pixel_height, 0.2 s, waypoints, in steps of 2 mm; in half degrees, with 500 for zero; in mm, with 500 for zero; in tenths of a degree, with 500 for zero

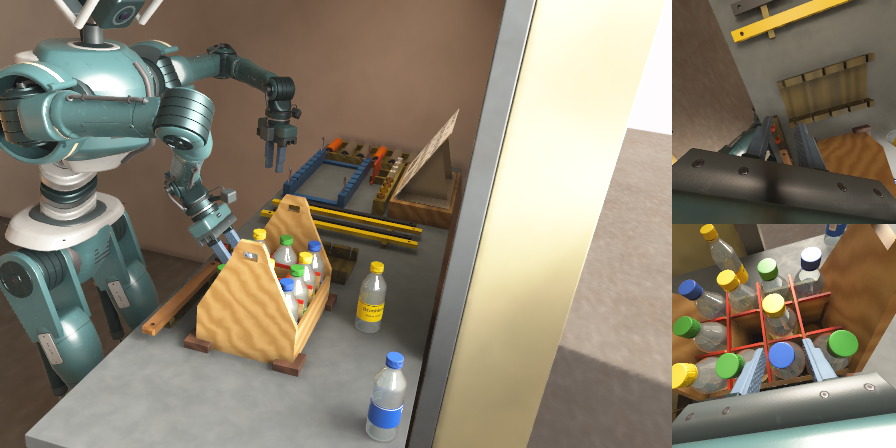R -138 621 1176, 62 77 -16, -24 -1 -97, 51. L -105 534 1580, 0 100 0, 72 0 -70, 32. Base. Camera 1539, 5 40 92, 99 -12 0

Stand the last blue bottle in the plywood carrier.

R237260459500500500506 L273165503 B500500500
